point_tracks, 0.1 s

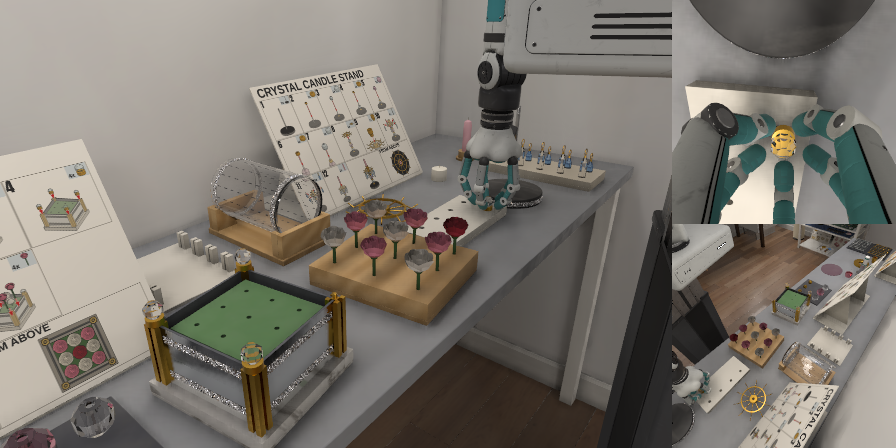R 310 -52 1034, 2 91 40, 0 40 -91, 34, tips 0 -25 146, 24 -8 147, 15 20 147, -14 20 147, -23 -7 147. Base. Camera 431, -3 -91 -41
0: (493.4, 140.0, 0.986)
1: (483.7, 193.1, 1.059)
2: (491.0, 202.6, 1.010)
3: (0.000, -0.025, 0.146)
4: (0.024, -0.008, 0.147)
5: (0.015, 0.020, 0.147)
6: (-0.014, 0.020, 0.147)
7: (-0.023, -0.007, 0.147)
base: (0.000, 0.000, 0.000)

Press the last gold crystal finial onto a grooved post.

0: (492.4, 143.4, 0.989)
1: (483.3, 196.2, 1.061)
2: (490.2, 205.4, 1.015)
3: (0.000, -0.023, 0.147)
4: (0.021, -0.006, 0.147)
5: (0.013, 0.018, 0.147)
6: (-0.012, 0.017, 0.147)
7: (-0.020, -0.006, 0.147)
